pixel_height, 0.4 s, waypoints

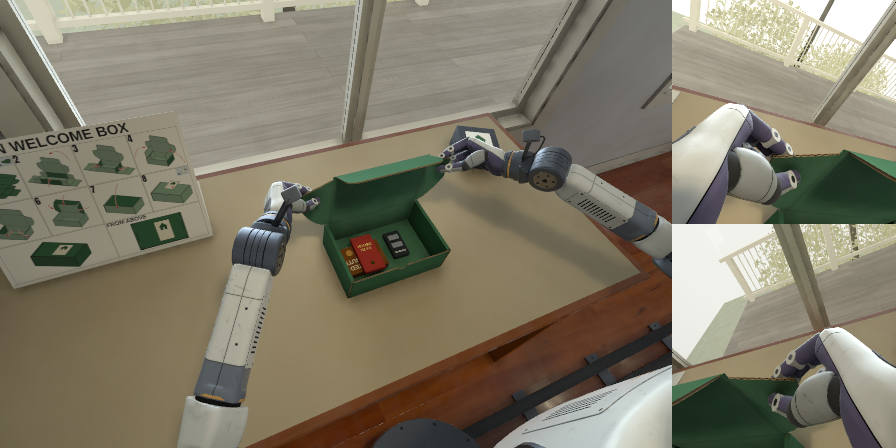R 298 586 620, -86 50 -10, -12 0 99, 2, tips 15 36 125, 24 52 126, 7 54 126, -10 40 66, -21 39 60. L -1 586 498, 69 50 53, 61 0 -80, 3, tips 15 -35 125, 21 -52 126, 4 -53 125, -13 -55 122, -27 -53 109. Base. Camera 775, 7 80 59, 100 -9 0

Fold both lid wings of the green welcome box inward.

R441169188500531500499t502516494i499495497m499491496r500500497l501500497 L315201189500470500497t501484494i499506497m500501498r500503499l500502500 B500501500
